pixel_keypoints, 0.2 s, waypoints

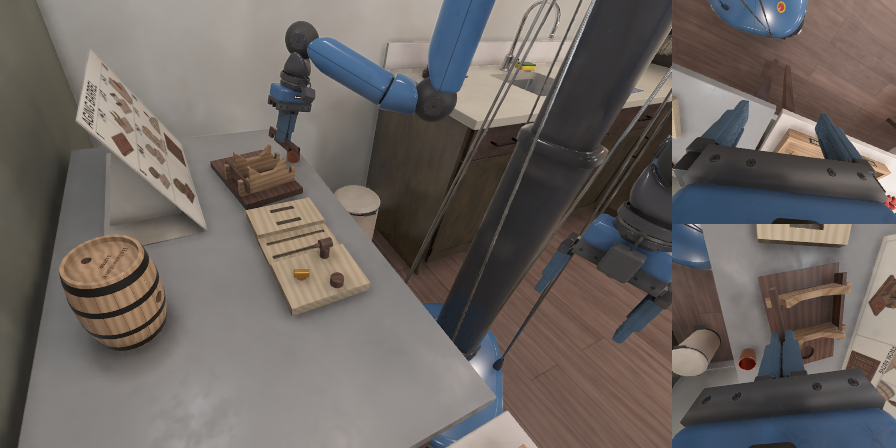R -133 -223 868, -26 82 52, -75 16 -64, 6. L 343 114 477, -18 81 56, 66 52 -54, 94. Base. Camera 515, 9 -77 -63

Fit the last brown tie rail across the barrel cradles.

R455310519449379514444379520 L800519500
